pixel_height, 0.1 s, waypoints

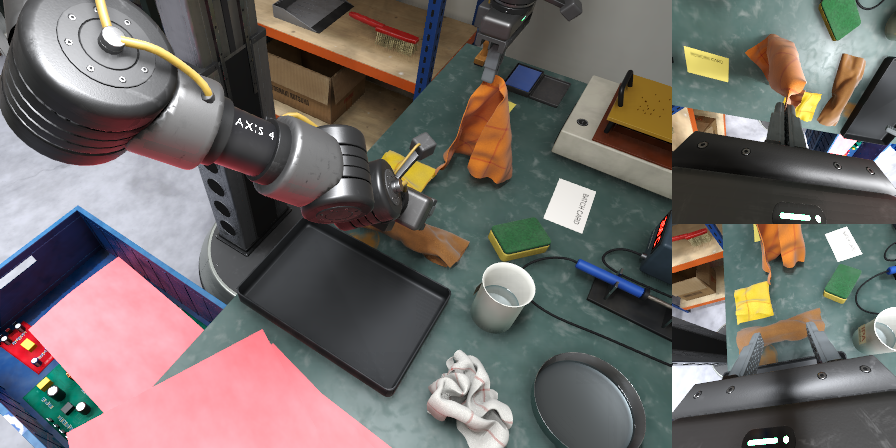R 116 565 486, 40 71 58, 82 0 -57, 60. L 267 485 704, 0 100 0, -57 0 -82, 2. Base. Camera 741, 0 79 61, 100 0 0

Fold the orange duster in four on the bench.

R408199175500500500500 L491062279500500501499 B500500500
